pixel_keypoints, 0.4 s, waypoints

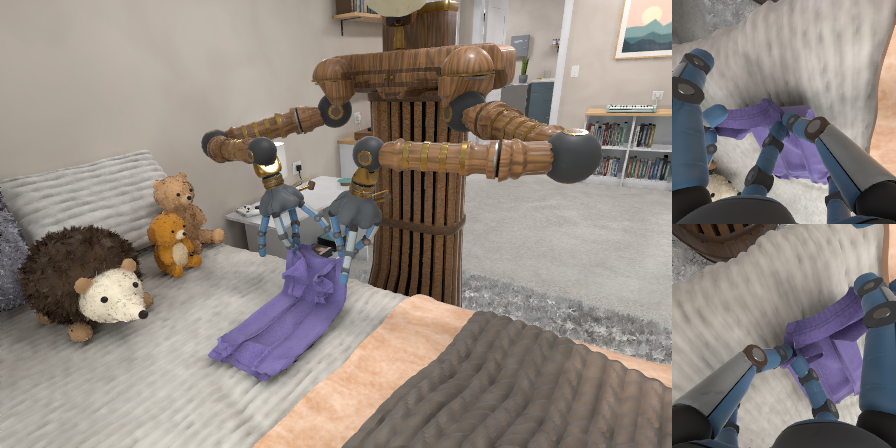R -116 58 1166, 32 92 22, -24 31 -92, 1, tips 0 2 176, 115 0 177, 1 23 176, -116 0 177. L 28 75 1065, -18 85 50, 98 20 3, 0, tips 0 11 182, 115 0 177, 0 -8 183, -124 0 174. Base. Camera 618, -7 -93 -37

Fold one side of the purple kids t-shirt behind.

R436463469454520462452523470t500506495i500500500m499488494r500500500 L513476458506535465499533461t500480488i500500500m500525486r495500497 B500500500
